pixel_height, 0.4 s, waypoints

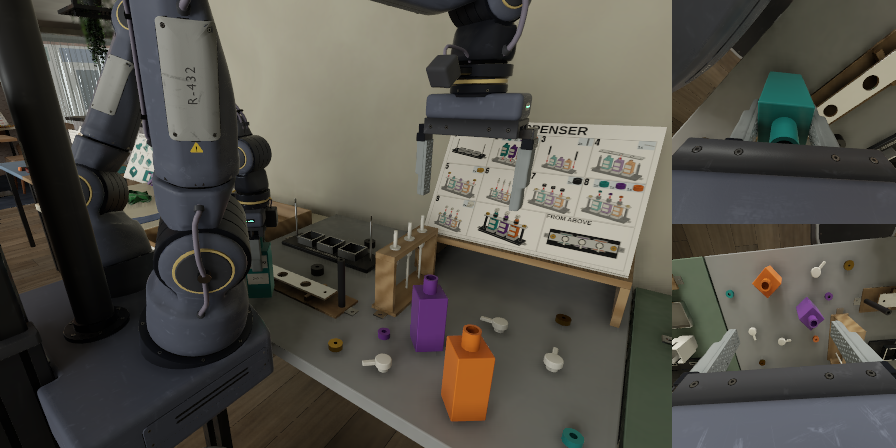R 168 127 457, 0 100 0, -77 0 63, 110. L -171 336 702, 0 100 0, -6 0 100, 50. Base. Camera 444, -1 35 94, 100 2 0

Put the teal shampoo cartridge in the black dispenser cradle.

R466191317500500500500 L274227147500523499489 B500500500
